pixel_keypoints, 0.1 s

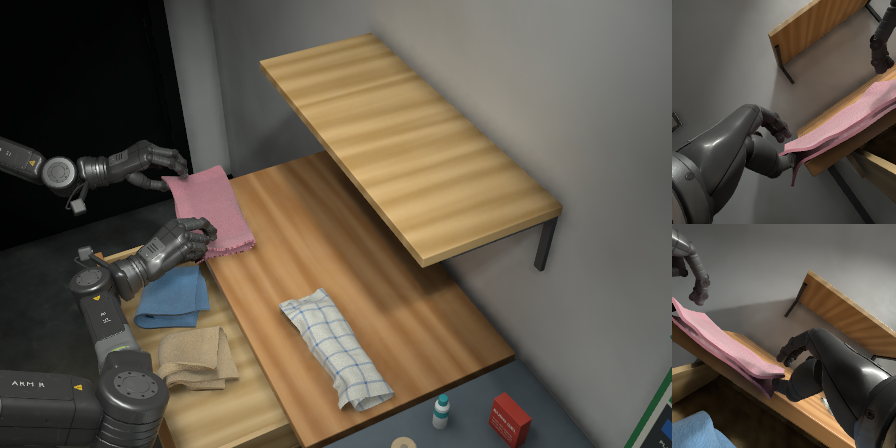R -246 36 1373, 61 8 79, 45 -86 -25, 24, tips 15 28 124, 23 67 125, 6 66 125, -10 41 64, -22 39 58. L -325 -93 1516, 78 31 54, -58 68 45, 24, tips 15 -27 124, 24 -66 125, 7 -67 125, -10 -40 65, -22 -40 58. Base. Camera 1771, -1 -73 -68

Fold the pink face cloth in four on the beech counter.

R316520499364539499372513500t500501500i500499500m500499500r500500502l501500502 L286398499336440498345420500t500499500i500500500m500501500r500500501l500500500
